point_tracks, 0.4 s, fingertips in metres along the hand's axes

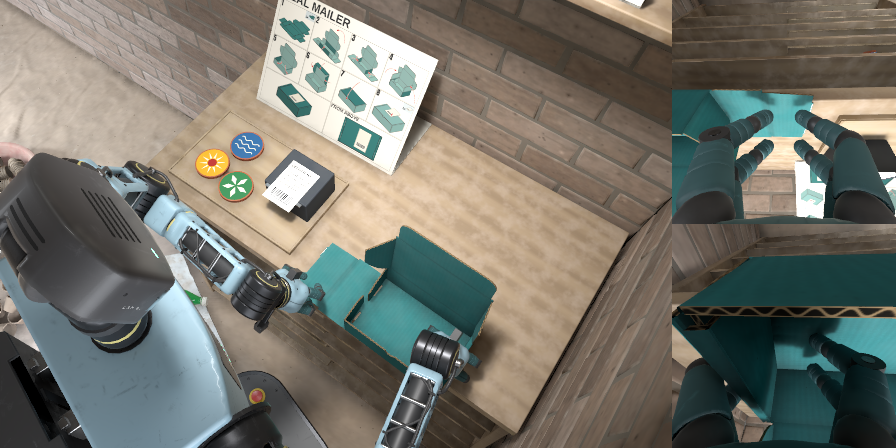R 232 264 1174, 30 21 93, -77 -52 37, 51, tips 19 -34 131, 19 33 131, -19 33 131, -19 -34 131. L -64 134 1197, 33 6 94, -78 -55 31, 21, tips 18 19 132, 19 -19 131, -19 -19 131, -19 19 131. Base. Camera 1989, -1 -47 -88
0: (441.8, 353.1, 1.062)
1: (464.4, 363.7, 1.161)
2: (434.9, 342.6, 1.187)
3 thumb: (0.019, -0.034, 0.131)
4 index: (0.019, 0.033, 0.131)
5 middle: (-0.019, 0.033, 0.131)
6 ring: (-0.019, -0.034, 0.131)
10: (279.7, 290.8, 1.084)
11: (296.4, 282.2, 1.204)
12: (311.5, 293.7, 1.191)
13 thumb: (0.018, 0.019, 0.132)
14 index: (0.019, -0.019, 0.131)
15 middle: (-0.019, -0.019, 0.131)
16 ring: (-0.019, 0.019, 0.131)
base: (0.000, 0.000, 0.000)

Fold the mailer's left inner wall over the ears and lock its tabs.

0: (439.4, 354.5, 1.071)
1: (465.7, 367.6, 1.166)
2: (430.8, 343.0, 1.198)
4 index: (0.019, 0.046, 0.133)
5 middle: (-0.019, 0.034, 0.131)
10: (277.5, 295.6, 1.089)
11: (295.1, 286.1, 1.208)
12: (309.2, 296.8, 1.196)
13 thumb: (0.018, 0.015, 0.130)
14 index: (0.019, -0.016, 0.130)
15 middle: (-0.019, -0.016, 0.130)
16 ring: (-0.019, 0.015, 0.130)
